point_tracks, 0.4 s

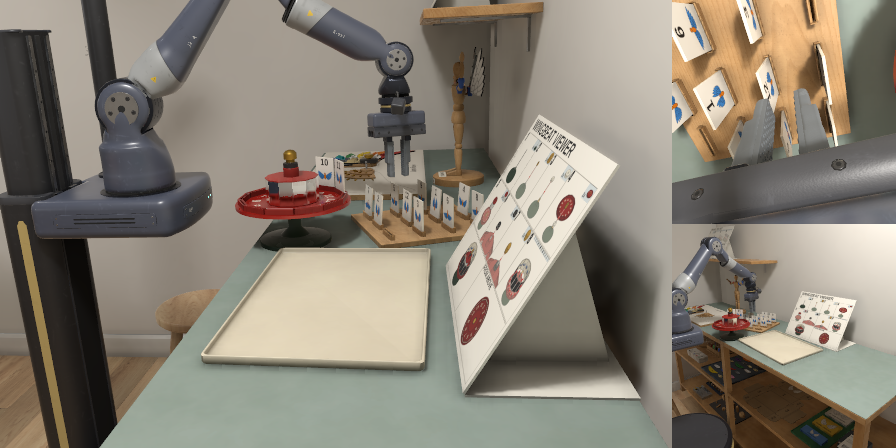R 129 -112 1328, 6 97 22, -96 11 -24, 20. Base. Camera 398, -5 -96 -28
0: (394.9, 111.3, 1.301)
1: (406.0, 168.6, 1.333)
2: (388.0, 170.4, 1.323)
base: (0.000, 0.000, 0.000)

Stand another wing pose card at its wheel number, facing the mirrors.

0: (405.7, 118.6, 1.299)
1: (415.7, 175.3, 1.337)
2: (397.7, 177.2, 1.328)
